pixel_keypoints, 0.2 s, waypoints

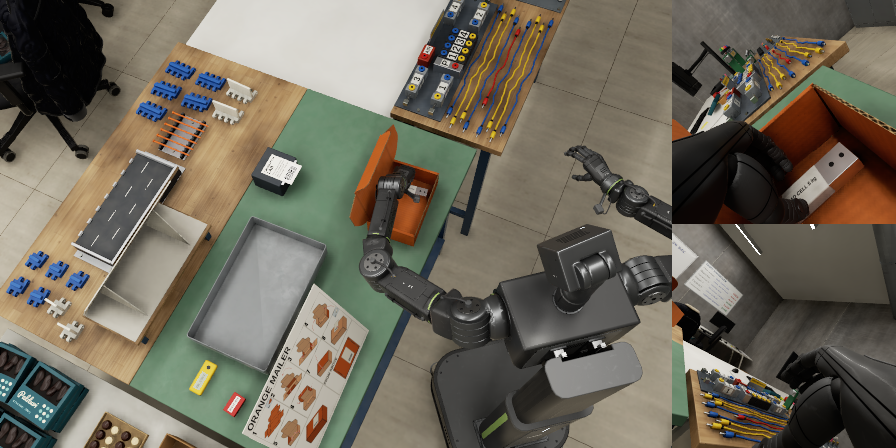R 690 -172 1829, -42 -19 89, -38 -85 -36, 66, tips 13 0 105, 18 79 105, 3 79 105, -11 79 102, -23 80 90. L 235 -129 2037, 14 35 93, -37 89 -27, 29, tips 13 -17 105, 17 -58 105, 3 -58 106, -10 -57 102, -22 -54 92. Base. Camera 1853, -8 -42 -91

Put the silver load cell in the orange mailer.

R766418500737428499730393501t500500500i500499500m500500500r500501500l500499500 L570400469568438469575412472t500509500i501490500m500488499r500488500l499484500 B500500500
